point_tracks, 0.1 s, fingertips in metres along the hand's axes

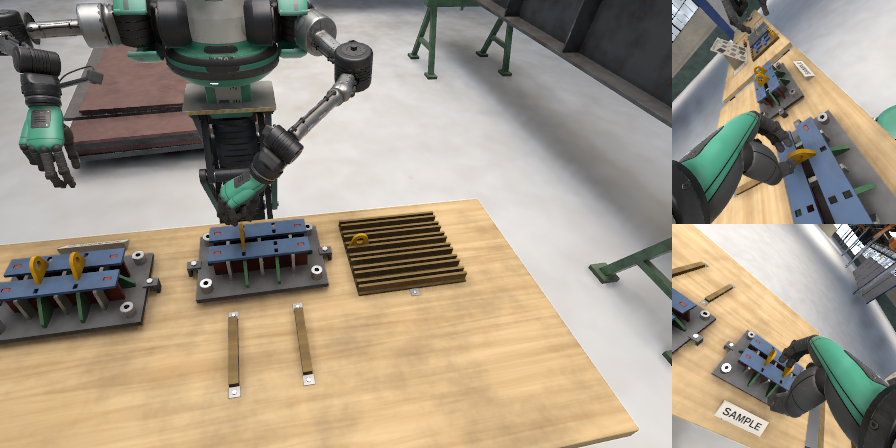R -566 -109 852, -5 73 68, 20 67 -71, 52, tips 15 13 124, 24 80 125, 6 80 125, -10 40 66, -21 39 60. L -219 -15 926, -5 72 69, 97 -13 21, 17, tips 15 -31 124, 24 -63 125, 6 -63 125, -10 -40 65, -21 -39 58. Base. Camera 794, 4 -73 -68
0: (44.6, 120.7, 0.771)
1: (74.2, 162.2, 0.878)
2: (64.9, 181.8, 0.826)
3 thumb: (0.015, 0.013, 0.124)
4 index: (0.024, 0.080, 0.125)
5 middle: (0.006, 0.080, 0.125)
6 ring: (-0.010, 0.040, 0.066)
7 little: (-0.021, 0.039, 0.060)
10: (234.0, 174.8, 0.844)
11: (248.5, 215.7, 0.930)
12: (232.3, 217.7, 0.922)
13 thumb: (0.015, -0.031, 0.124)
14 index: (0.024, -0.063, 0.125)
15 middle: (0.006, -0.063, 0.125)
16 ring: (-0.010, -0.040, 0.065)
17 little: (-0.021, -0.039, 0.058)
base: (0.000, 0.000, 0.000)

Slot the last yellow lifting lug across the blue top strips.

0: (44.8, 120.5, 0.771)
1: (74.4, 162.1, 0.878)
2: (65.1, 181.7, 0.826)
6 ring: (-0.010, 0.040, 0.065)
10: (243.6, 165.3, 0.834)
11: (257.3, 207.1, 0.921)
12: (241.0, 210.1, 0.911)
16 ring: (-0.010, -0.040, 0.066)
17 little: (-0.021, -0.039, 0.059)
